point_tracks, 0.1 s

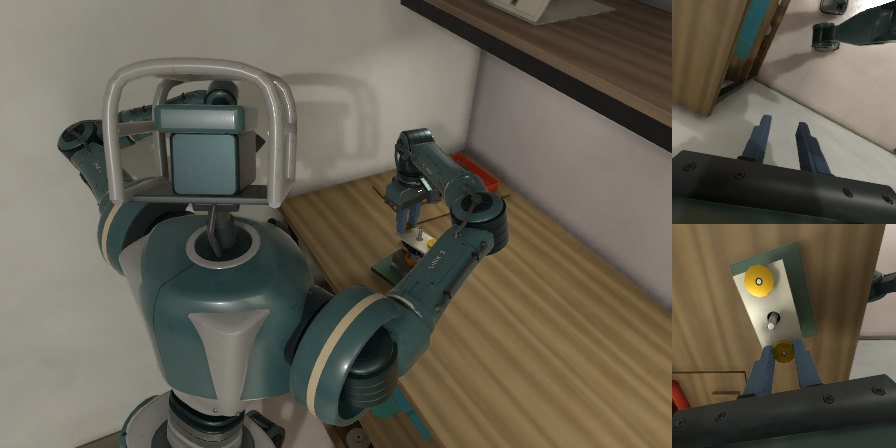R 161 2 1276, -1 78 62, -79 38 -49, 25. L -228 -89 1252, -1 78 62, -75 41 -52, 32. Base. Camera 930, 1 -78 -62
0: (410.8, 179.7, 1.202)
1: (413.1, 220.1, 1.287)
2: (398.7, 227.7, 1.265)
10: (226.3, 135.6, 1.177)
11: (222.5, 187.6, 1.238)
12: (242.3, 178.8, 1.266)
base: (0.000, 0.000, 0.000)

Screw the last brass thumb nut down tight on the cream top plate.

0: (410.8, 179.8, 1.201)
1: (413.6, 223.0, 1.279)
2: (398.4, 224.7, 1.273)
10: (226.4, 135.5, 1.177)
11: (222.5, 187.5, 1.238)
12: (242.3, 178.8, 1.266)
